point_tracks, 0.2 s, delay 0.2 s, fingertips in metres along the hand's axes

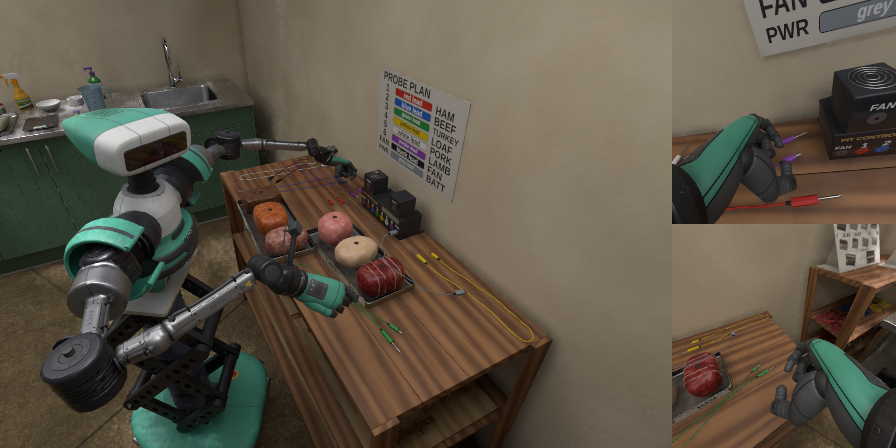R 3 165 923, 20 34 92, 93 24 -29, 11, tips 18 28 106, 18 66 107, 6 44 74, -10 40 66, -21 39 60. L 55 -175 1695, 32 90 30, -72 44 -54, 11, tips 17 -29 106, 17 -66 108, 6 -43 74, -10 -40 66, -22 -39 59. Base. Camera 905, 0 -82 -57
0: (324.6, 284.1, 0.812)
1: (330.0, 292.6, 0.927)
2: (342.6, 296.6, 0.918)
3 thumb: (0.018, 0.028, 0.106)
4 index: (0.018, 0.066, 0.107)
5 middle: (0.006, 0.044, 0.074)
6 ring: (-0.010, 0.040, 0.066)
7 little: (-0.021, 0.039, 0.060)
10: (339.1, 155.0, 1.659)
11: (345.4, 183.2, 1.687)
12: (350.6, 180.4, 1.704)
13 thumb: (0.017, -0.029, 0.106)
14 index: (0.017, -0.066, 0.108)
15 middle: (0.006, -0.043, 0.074)
16 ring: (-0.010, -0.040, 0.066)
17 little: (-0.022, -0.039, 0.059)
base: (0.000, 0.000, 0.000)

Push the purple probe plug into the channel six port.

0: (324.7, 284.2, 0.813)
1: (330.1, 292.7, 0.927)
2: (342.7, 296.6, 0.918)
6 ring: (-0.010, 0.041, 0.066)
10: (339.3, 164.1, 1.686)
11: (345.3, 191.8, 1.714)
12: (350.6, 188.9, 1.731)
13 thumb: (0.017, -0.028, 0.106)
15 middle: (0.006, -0.044, 0.074)
16 ring: (-0.010, -0.040, 0.065)
17 little: (-0.021, -0.039, 0.059)
